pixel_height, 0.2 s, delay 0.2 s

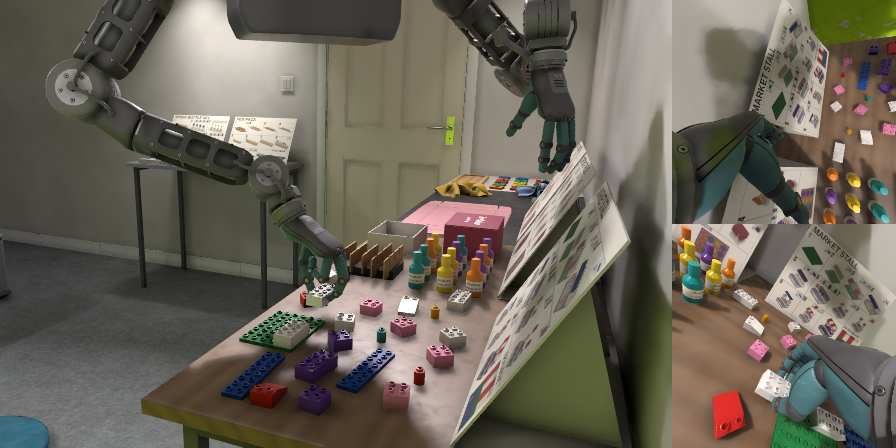R -19 338 941, 0 100 -1, 88 0 -47, 25, tips 15 26 124, 24 66 125, 7 67 125, -10 42 57. L 348 82 999, -16 89 43, -30 -46 83, 96, tips 15 12 123, 21 -106 124, 4 -106 125, -13 -107 122. Base. Camera 390, 0 22 97, 100 -2 0

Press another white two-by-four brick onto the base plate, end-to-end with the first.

R309303044500491500485t504533487i497483494m498485493r500500499 L527147307 B500500500
